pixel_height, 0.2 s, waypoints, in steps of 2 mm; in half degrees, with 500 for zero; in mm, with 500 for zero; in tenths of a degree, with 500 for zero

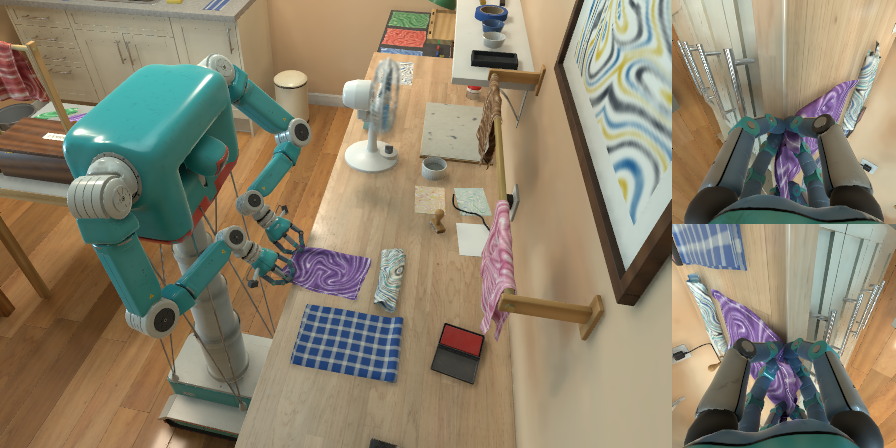R -144 1086 917, 71 70 -6, -38 45 81, 4, tips 0 -9 121, 6 0 119, 0 9 121, -10 0 121. L -120 1091 1039, 68 70 -22, 67 -46 58, 5, tips 0 10 122, 7 0 120, 0 -8 121, -11 0 122. Base. Camera 2011, 0 69 73, 100 1 0

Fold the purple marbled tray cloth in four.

R286273472502500507496t500508495i488500492m500486491r515500491 L297243470502500507495t500496498i498500499m500504498r507500497 B500500500
